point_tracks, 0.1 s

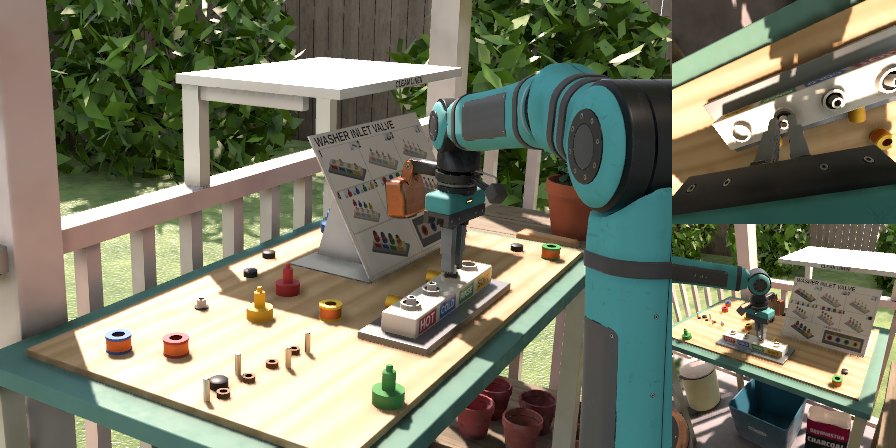R 188 62 1375, -2 96 27, -64 20 -74, 13. Base. Camera 517, 2 -96 -27
0: (455.5, 189.3, 1.342)
1: (456.3, 258.8, 1.388)
2: (445.3, 263.5, 1.363)
base: (0.000, 0.000, 0.000)

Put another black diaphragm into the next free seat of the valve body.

0: (455.4, 193.7, 1.344)
1: (455.8, 263.2, 1.389)
2: (445.6, 267.6, 1.366)
